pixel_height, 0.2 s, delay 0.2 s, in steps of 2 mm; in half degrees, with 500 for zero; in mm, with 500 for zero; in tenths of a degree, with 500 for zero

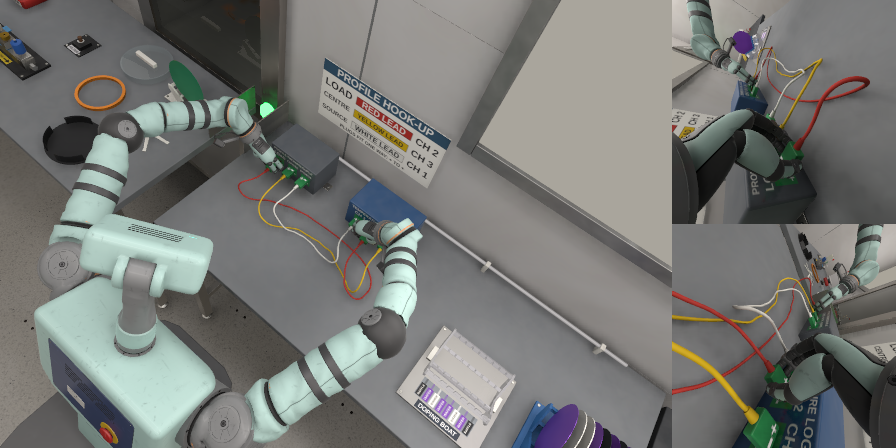R 212 1063 611, 18 95 24, -80 0 59, 20, tips 13 23 104, 17 57 105, 4 56 105. L -59 1064 832, 21 95 23, -76 1 65, 21, tips 13 -22 104, 18 -55 105, 3 -55 105. Base. Camera 1900, 10 85 52, 99 -12 0

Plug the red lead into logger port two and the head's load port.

R366235418501498498485t500513496i500496499m500493497 L272163418502502499484t500489497i499506498m500503499 B500500500
